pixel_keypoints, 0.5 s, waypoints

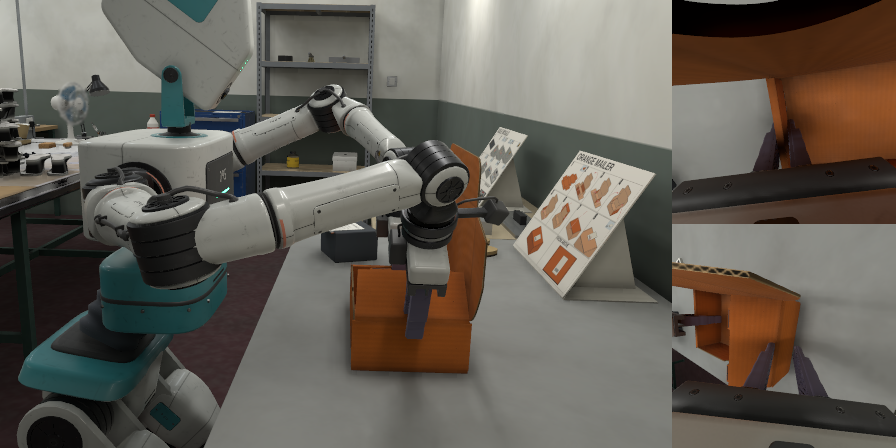R 111 135 887, -1 75 66, -3 66 -75, 34. L 118 138 1203, -2 95 30, -1 30 -95, 14. Base. Camera 421, 2 -97 -22

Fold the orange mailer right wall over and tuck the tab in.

R583541534574612527575649531 L562523498559614504557604499 B500500500
